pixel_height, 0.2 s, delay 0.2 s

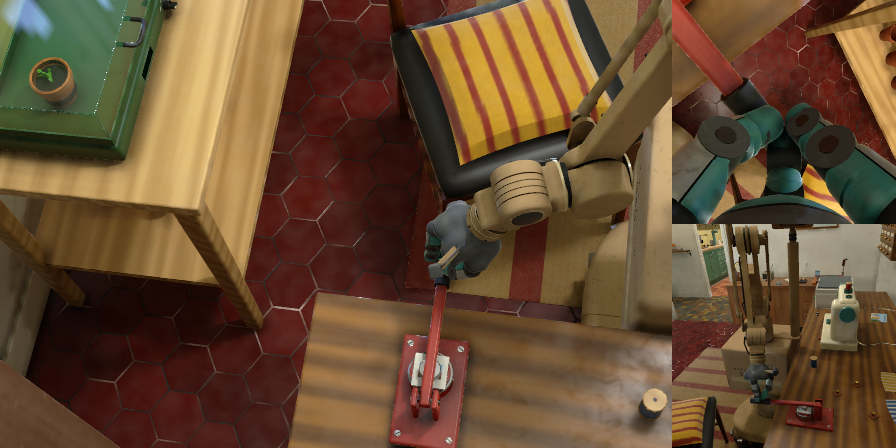R -23 1520 624, -51 86 -3, -28 -13 95, 1, tips 0 -12 119, 11 6 121, -8 4 119. Camera 1608, -11 91 41, 99 12 0

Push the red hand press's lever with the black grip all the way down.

R440256099500500499513t500492501i504502502m484509507
